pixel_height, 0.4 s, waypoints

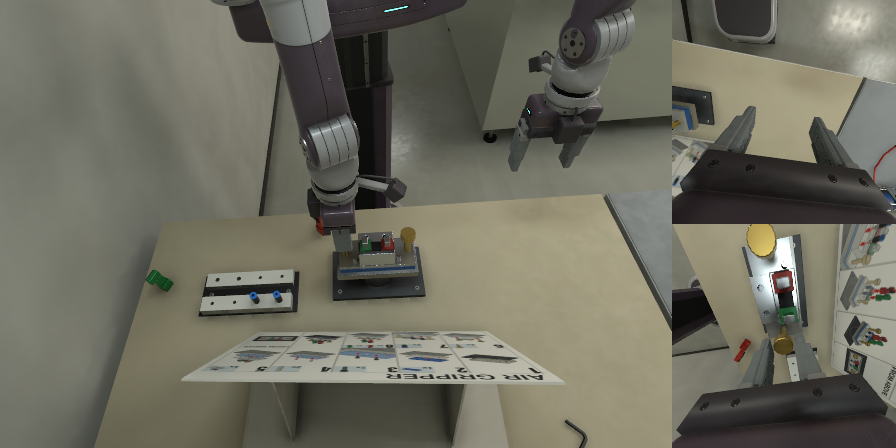R -46 570 383, -1 100 0, 2 0 -100, 32. L 302 527 489, 0 100 -1, 100 0 0, 76. Base. Camera 719, -8 81 58, 99 10 0

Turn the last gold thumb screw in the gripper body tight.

R343234150500397499500 L539159192500500500500 B500500500
